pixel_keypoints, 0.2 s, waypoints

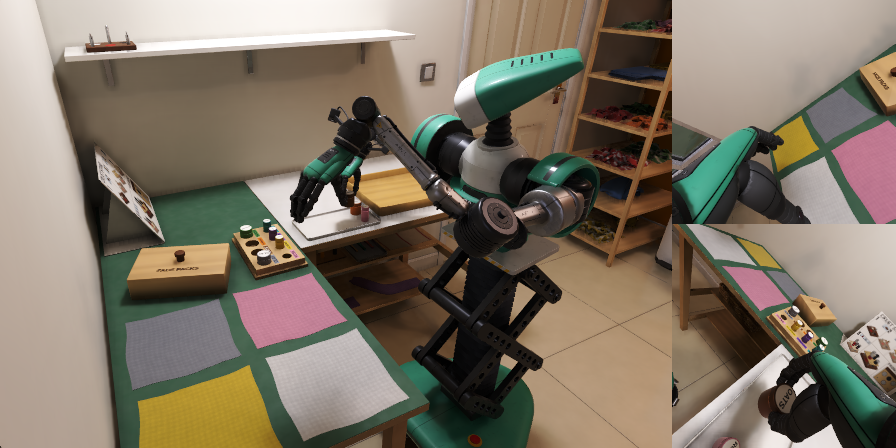R 46 -104 1664, 0 88 47, -73 32 -60, 35, tips 15 20 124, 24 69 125, 7 71 125, -10 43 56, -22 42 51. L -34 -36 1005, 0 89 46, 86 -24 45, 96, tips 15 12 123, 21 -106 124, 4 -106 125, -13 -107 122, -28 -104 102. Base. Camera 815, 0 -88 -47

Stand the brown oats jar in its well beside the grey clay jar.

R506405487510451485501455490t501522495i499491498m500488496r500500500l500500500 L482394500 B500500500
